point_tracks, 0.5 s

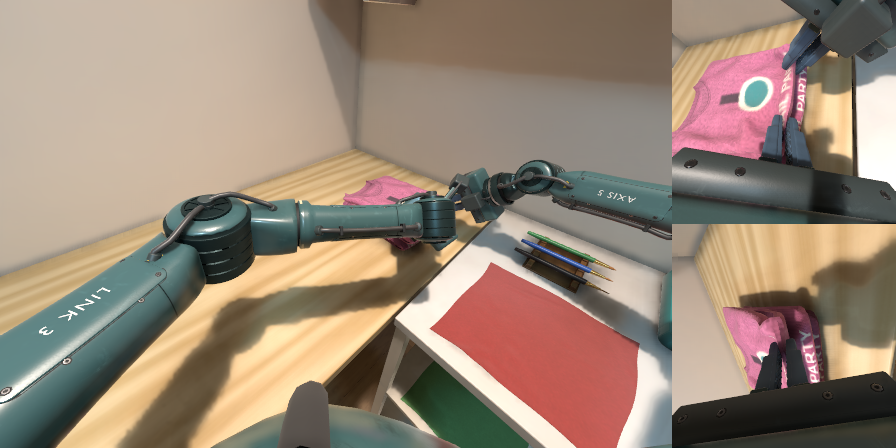R 279 -46 627, -47 18 86, 48 88 8, 8. L 206 -3 566, 28 1 96, 61 77 -19, 6. Base. Camera 1205, 0 -78 -63
0: (490.0, 191.7, 0.524)
1: (440.2, 200.5, 0.626)
2: (444.9, 209.9, 0.629)
10: (427.1, 220.3, 0.451)
11: (426.9, 226.0, 0.563)
12: (419.2, 217.2, 0.568)
base: (0.000, 0.000, 0.000)

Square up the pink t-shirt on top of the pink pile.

0: (490.4, 188.9, 0.521)
1: (439.7, 197.7, 0.624)
2: (447.3, 211.6, 0.626)
10: (427.4, 219.1, 0.449)
11: (430.3, 228.0, 0.559)
12: (418.0, 214.6, 0.567)
